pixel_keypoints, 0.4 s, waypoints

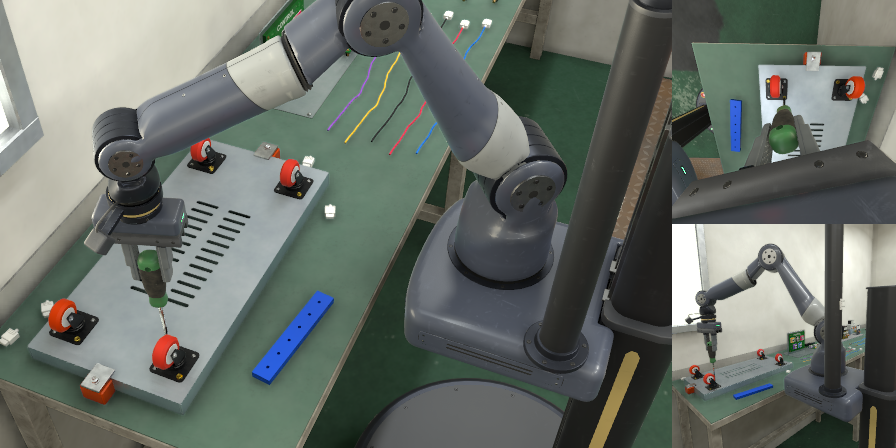R -253 64 1173, 0 71 70, -100 -6 6, 31. Base. Camera 1049, 0 -71 -70

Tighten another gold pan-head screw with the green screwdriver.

R301475500324581492308555509 B500500500
